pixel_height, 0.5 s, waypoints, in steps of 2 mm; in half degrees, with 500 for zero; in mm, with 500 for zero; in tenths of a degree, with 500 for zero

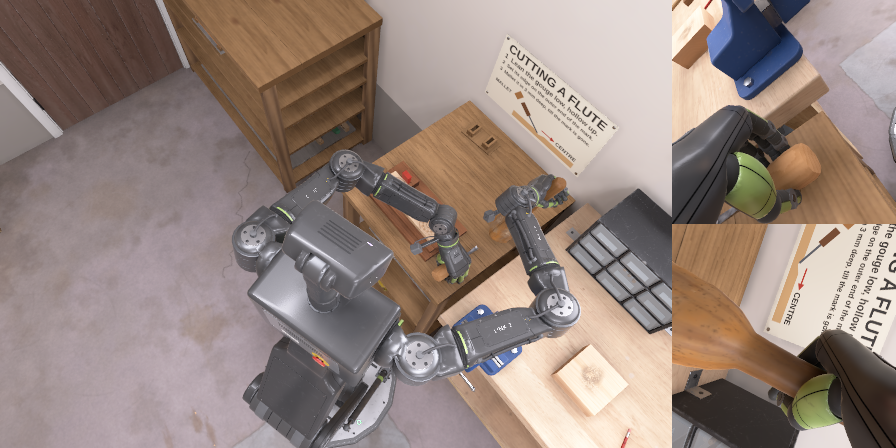R 582 1216 617, 82 53 -20, 14 14 98, 0, tips 14 47 120, 21 43 123, 4 45 124, -12 47 122, -27 47 108. L 291 1383 474, -7 99 10, -57 -12 81, 32, tips 10 -20 124, 20 -67 126, 5 -67 125, -12 -64 121, -27 -62 109. Base. Camera 2278, -2 91 42, 100 2 0

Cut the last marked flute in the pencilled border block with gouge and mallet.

R555201532500500502500t514535476i496470478m501489493l500499500 L444271447500500500485t506461486i500524491m501510496r501505499l500499500 B500500500
